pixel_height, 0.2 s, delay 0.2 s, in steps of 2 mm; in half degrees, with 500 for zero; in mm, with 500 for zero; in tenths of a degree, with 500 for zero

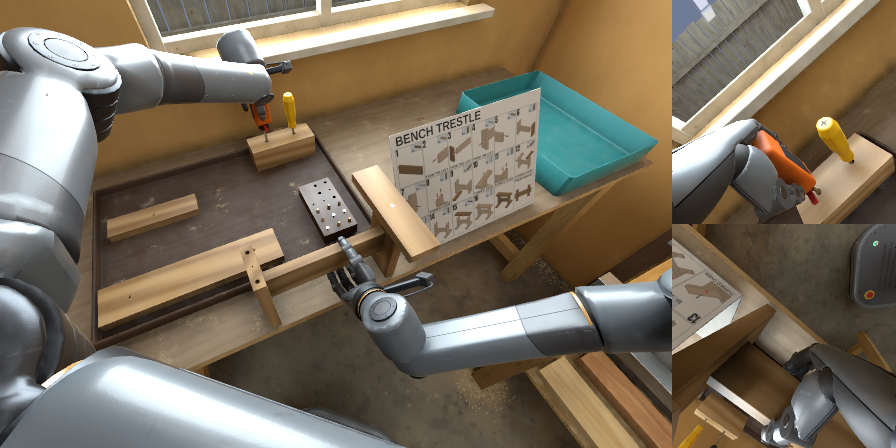R 16 554 330, -43 1 90, 1 100 0, 63, tips 17 5 124, 27 84 125, 6 85 124, -16 85 121. L -208 474 735, -2 100 4, 32 4 -94, 35, tips 22 -18 123, 26 -70 125, 6 -68 125, -14 -62 121. Base. Camera 1498, 0 80 60, 100 0 0

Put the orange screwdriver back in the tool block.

R343256470499500500485t505551487i501477497m497486497r496494500 L258114502500500500485t505457483i498529489m500515494r500500500 B500500500
